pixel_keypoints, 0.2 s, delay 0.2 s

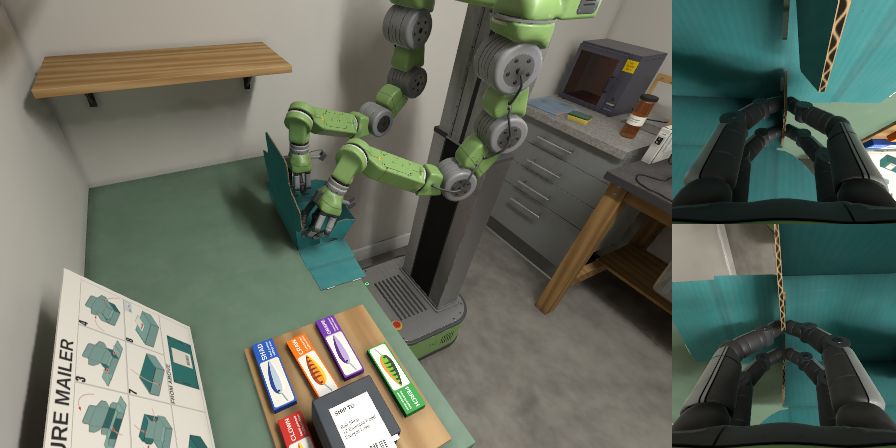R -126 -107 1191, -9 78 62, 41 60 -69, 0, tips 19 -7 146, 18 8 146, -18 7 146, -18 -8 146. L -76 27 1022, -48 79 37, 43 59 -68, 0, tips 18 7 146, 18 -6 146, -18 -8 146, -18 6 146. Base. Camera 1550, 4 -77 -64

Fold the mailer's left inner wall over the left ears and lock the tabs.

R459411501457454505460462499t500508497i500489495m500490495r500511495 L493462502474519498470509504t500485493i500523487m500521489r500479488 B500500500
